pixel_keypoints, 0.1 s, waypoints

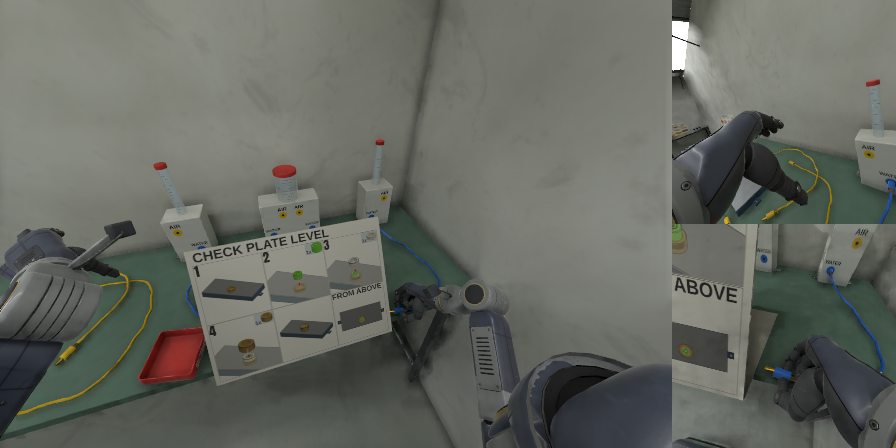R 173 248 662, -47 78 42, -20 -55 81, 1, tips 17 35 106, 19 58 107, 7 45 62, -10 42 56, -22 41 52. L -472 58 446, -34 21 92, 78 61 15, 96, tips 15 12 123, 21 -106 124, 4 -106 125, -13 -107 122, -28 -104 102. Base. Camera 596, 0 -80 -61

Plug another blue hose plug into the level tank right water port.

R586579511561626509558620500t502514492i503485491m500500500r500500500l500501499 L195532499m500500500 B500500499
